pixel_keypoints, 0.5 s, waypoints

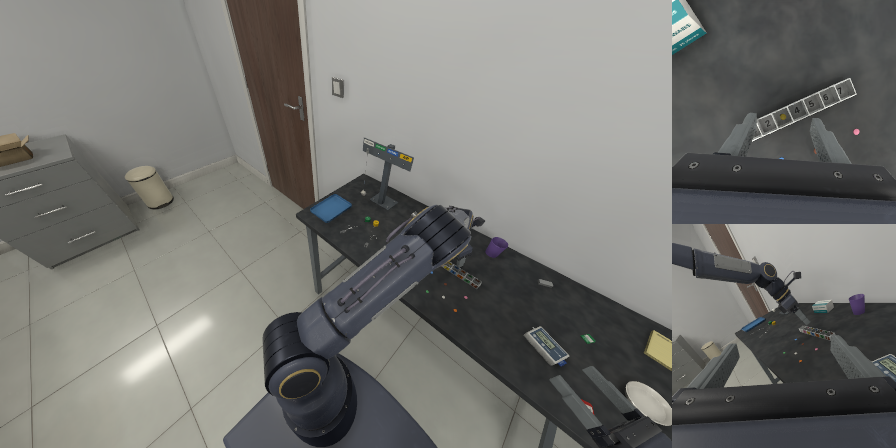R 481 308 446, -23 -64 73, 93 8 36, 110. L 434 119 828, 34 59 73, 27 68 -68, 64. Camera 748, 0 -71 -71

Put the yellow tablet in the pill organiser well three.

R815854500720738500755721500 L614509449625560432602519475
